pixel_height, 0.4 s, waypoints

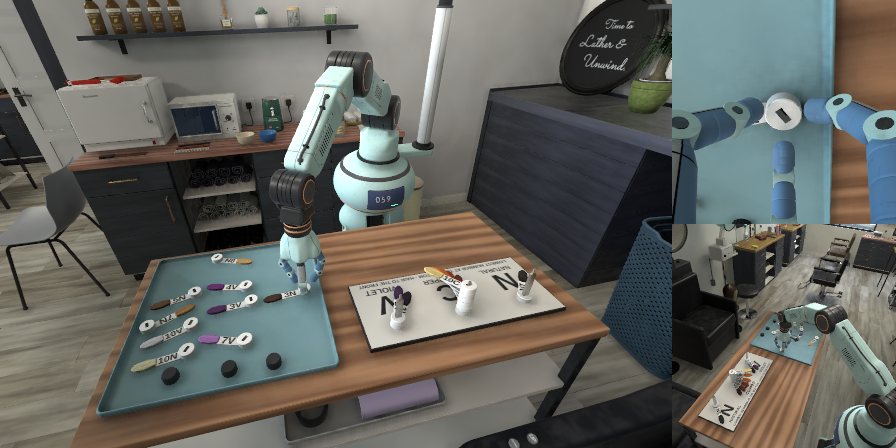R -96 530 583, 0 100 1, 90 1 -43, 35, tips 0 -26 146, 22 13 146, -22 13 146. Base. Camera 567, -2 53 85, 100 3 0

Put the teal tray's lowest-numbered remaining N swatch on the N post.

R304286020500500500504t500498501i501501501m498501501 B500500500
